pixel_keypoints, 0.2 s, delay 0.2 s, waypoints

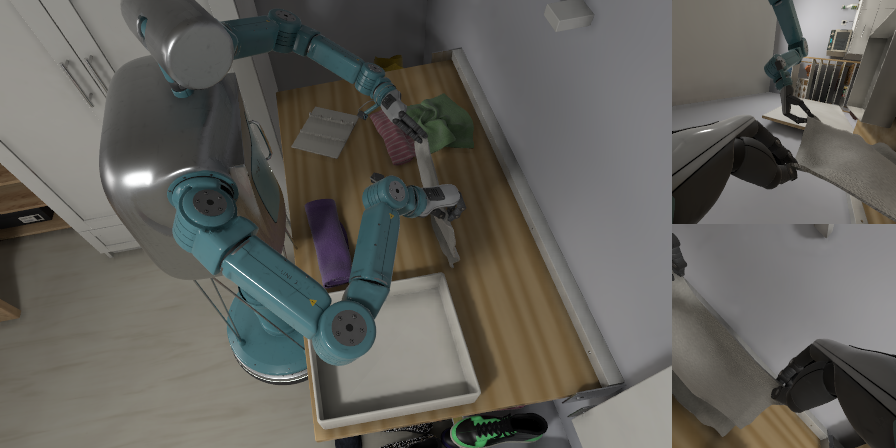R 250 -21 1035, 33 45 83, 90 -42 -14, 0, tips 16 43 123, 20 55 125, 4 51 123. L 216 -223 1171, 74 66 13, 9 -30 95, 0, tips 14 -38 125, 22 -48 125, 4 -49 125. Base. Camera 1915, -11 -54 -84

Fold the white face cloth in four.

R586458518593498516600493515t502519492i499484494m501496498 L537335513570380517571382511t505475489i497515493m501508496 B499500500
